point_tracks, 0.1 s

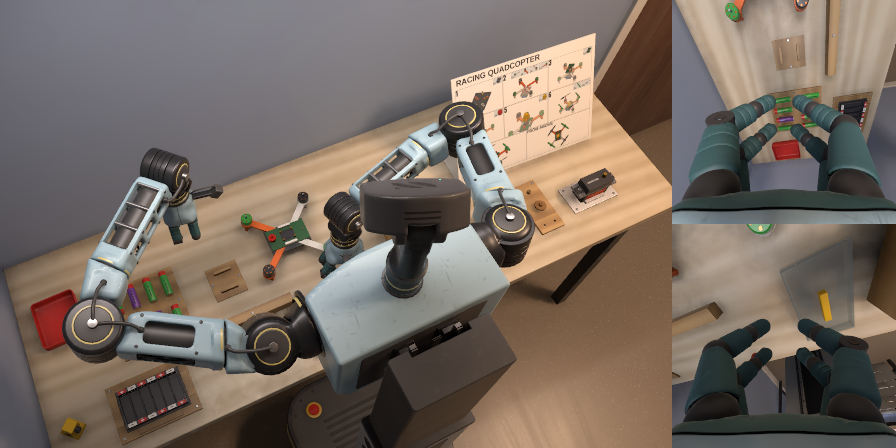R 17 115 1494, -1 62 79, 99 -8 7, 27, tips 19 -22 131, 19 22 131, -19 22 131, -19 -22 131. L -312 9 1360, -3 48 88, 28 85 -45, 16, tips 19 16 131, 19 -16 131, -19 -16 131, -19 16 131. Base. Camera 1477, 3 -48 -88
0: (343.4, 241.8, 1.400)
1: (332.3, 274.0, 1.493)
2: (352.9, 272.2, 1.496)
3: (0.019, -0.022, 0.131)
4: (0.019, 0.022, 0.131)
5: (-0.019, 0.022, 0.131)
6: (-0.019, -0.022, 0.131)
10: (174.5, 197.7, 1.255)
11: (186.8, 234.6, 1.352)
12: (183.7, 219.8, 1.368)
13: (0.019, 0.016, 0.131)
14: (0.019, -0.016, 0.131)
15: (-0.019, -0.016, 0.131)
16: (-0.019, 0.016, 0.131)
base: (0.000, 0.000, 0.000)

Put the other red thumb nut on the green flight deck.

0: (341.4, 247.4, 1.400)
1: (330.2, 279.6, 1.492)
2: (350.8, 277.8, 1.496)
5: (-0.019, 0.023, 0.132)
10: (174.6, 197.7, 1.255)
11: (186.9, 234.9, 1.352)
12: (183.9, 220.0, 1.369)
